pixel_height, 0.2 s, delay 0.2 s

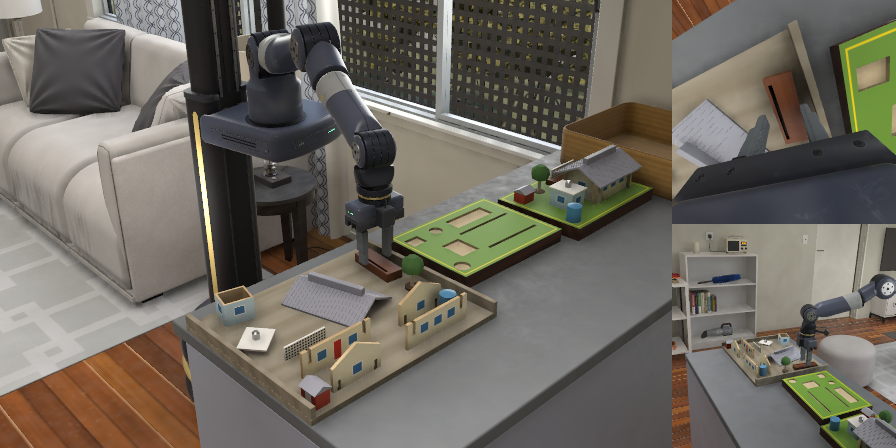R 52 773 1417, 0 100 0, 82 0 57, 47. Base. Camera 822, -2 44 90, 100 3 0

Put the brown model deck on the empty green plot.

R377251050500501500500 B500500500
